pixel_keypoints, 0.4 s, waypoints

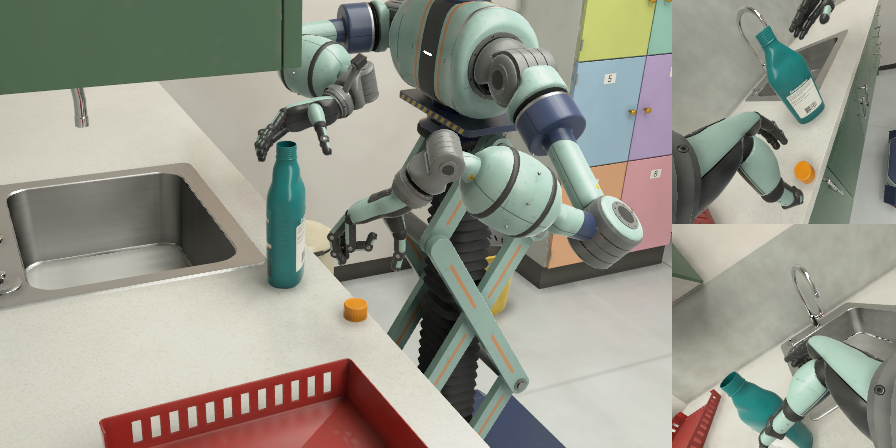R -74 -134 1560, -11 77 -63, -99 -5 11, 96, tips 15 -12 123, 21 106 124, 4 106 125, -13 107 122. L 53 55 1404, -4 90 44, 97 15 -21, 69, tips 15 -5 124, 24 -89 126, 7 -90 125, -10 -41 66. Camera 748, 3 -91 -42

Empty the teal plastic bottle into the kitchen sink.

R464319501486390500422383501t500500500i500500500r500500500 L534449503560560500502547502t500500500i500500500m500500500r500500500
